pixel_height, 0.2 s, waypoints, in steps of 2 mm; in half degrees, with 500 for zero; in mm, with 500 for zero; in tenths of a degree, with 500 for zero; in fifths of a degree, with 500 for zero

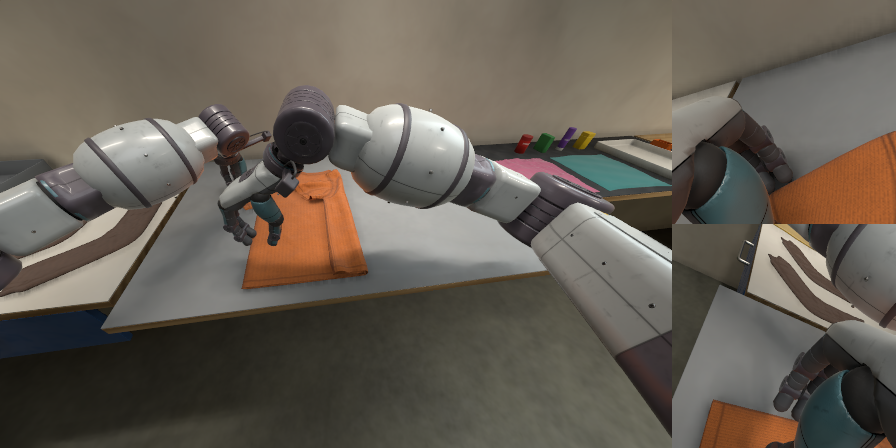R -158 330 328, 1 100 1, -99 1 16, 32, tips 21 32 153, 30 84 154, 6 85 155. L -314 406 625, 1 100 0, 66 -1 -75, 44, tips 21 -26 153, 30 -90 155, 6 -90 154. Base. Head -8 42. Camera 1227, 0 67 74, 100 0 0

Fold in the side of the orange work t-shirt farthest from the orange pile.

R251251437499484500501t500499500i500501500m500500500 L240188409500500500501t501501499i500501500m500500500 B500500500 E500500
